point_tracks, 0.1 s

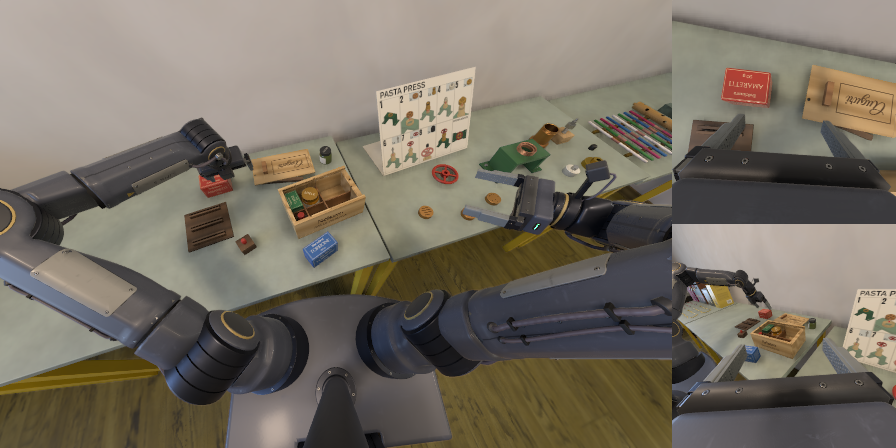R 299 -69 476, -84 -32 43, 52 -71 48, 110. L -330 -164 708, -19 7 98, 92 -35 20, 110. Base. Camera 649, 0 -51 -86
0: (546.8, 206.7, 0.424)
1: (469.1, 211.4, 0.444)
2: (482.0, 172.2, 0.507)
10: (218.2, 157.5, 0.590)
11: (250.9, 165.1, 0.721)
12: (209.3, 177.5, 0.694)
base: (0.000, 0.000, 0.000)

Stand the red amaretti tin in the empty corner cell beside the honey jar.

0: (546.7, 206.7, 0.424)
1: (469.0, 211.3, 0.444)
2: (482.0, 172.2, 0.507)
10: (202.8, 154.9, 0.604)
11: (237.8, 162.6, 0.734)
12: (196.6, 174.5, 0.709)
